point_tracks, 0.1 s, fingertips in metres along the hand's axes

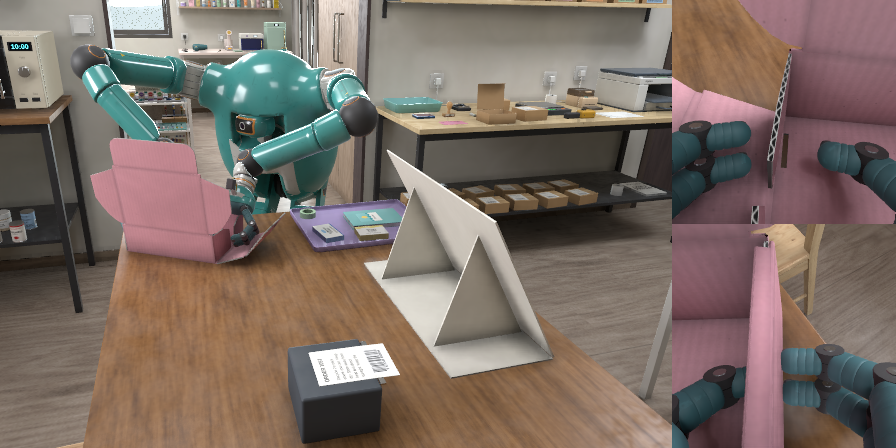R -482 33 1295, -17 93 -31, -97 -10 21, 4, tips 0 -17 130, 12 5 129, -12 5 129. L -261 42 1232, -19 84 -51, -98 -11 19, 41, tips 0 30 129, 12 -29 131, -12 -29 131. Base. Camera 545, 2 -93 -38
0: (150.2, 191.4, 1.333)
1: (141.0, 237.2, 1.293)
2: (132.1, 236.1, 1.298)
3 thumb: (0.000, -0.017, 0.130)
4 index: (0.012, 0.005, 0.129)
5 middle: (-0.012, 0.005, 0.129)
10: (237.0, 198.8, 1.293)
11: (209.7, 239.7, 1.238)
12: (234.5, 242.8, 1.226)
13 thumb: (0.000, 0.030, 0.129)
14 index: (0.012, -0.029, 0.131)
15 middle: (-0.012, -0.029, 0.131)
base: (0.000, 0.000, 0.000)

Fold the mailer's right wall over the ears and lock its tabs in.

0: (151.2, 195.3, 1.340)
1: (139.7, 240.3, 1.297)
2: (132.4, 239.2, 1.301)
3 thumb: (0.000, -0.004, 0.124)
4 index: (0.012, -0.001, 0.127)
5 middle: (-0.012, -0.001, 0.127)
10: (236.3, 197.0, 1.289)
11: (209.0, 238.6, 1.237)
12: (233.7, 241.7, 1.225)
13 thumb: (0.000, 0.030, 0.130)
